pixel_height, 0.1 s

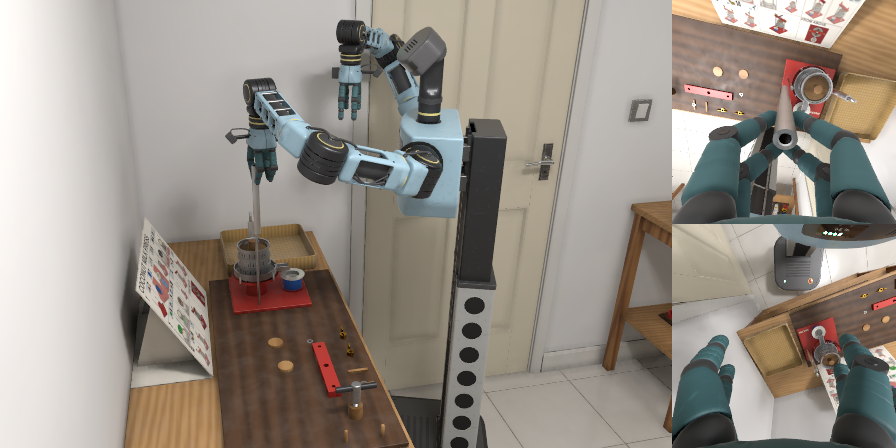R 45 441 1838, 0 100 0, -13 0 -99, 112, tips 19 -66 131, 19 66 131, -19 66 131, -19 -66 131. L -185 551 1561, -1 100 0, -41 -1 91, 12, tips 19 15 131, 19 -13 131, -19 -7 130, -19 5 130. Base. Camera 967, 0 40 92, 100 -1 0

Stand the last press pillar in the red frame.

R349109526 L261176414500500500488t500492497i500513495m500510496r500490495
